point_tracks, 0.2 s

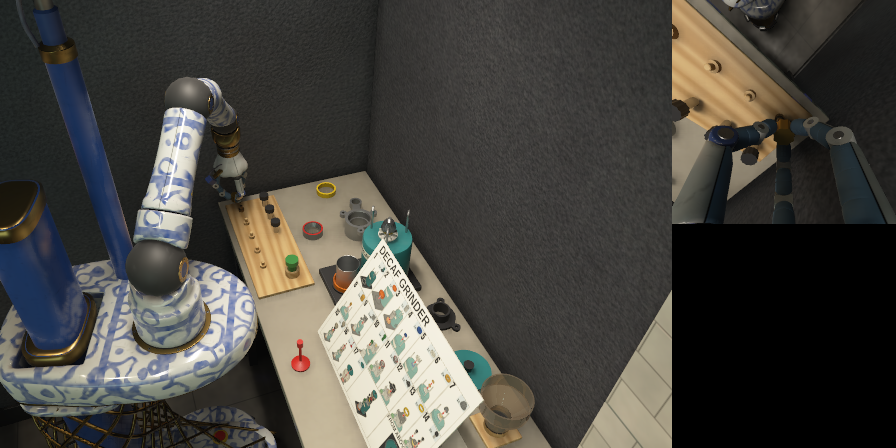R -288 -83 1695, -1 74 67, -55 -57 62, 19, tips 0 -17 146, 15 9 146, -16 9 146. Base. Camera 1957, 2 -74 -67
0: (228.9, 159.7, 1.614)
1: (236.9, 197.5, 1.683)
2: (230.7, 190.1, 1.707)
3: (0.000, -0.017, 0.146)
4: (0.015, 0.009, 0.146)
5: (-0.016, 0.009, 0.146)
base: (0.000, 0.000, 0.000)

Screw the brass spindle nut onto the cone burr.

0: (237.2, 149.5, 1.572)
1: (244.1, 187.3, 1.646)
2: (239.1, 183.1, 1.660)
3: (0.000, -0.004, 0.139)
4: (-0.003, -0.002, 0.135)
5: (0.002, -0.001, 0.135)
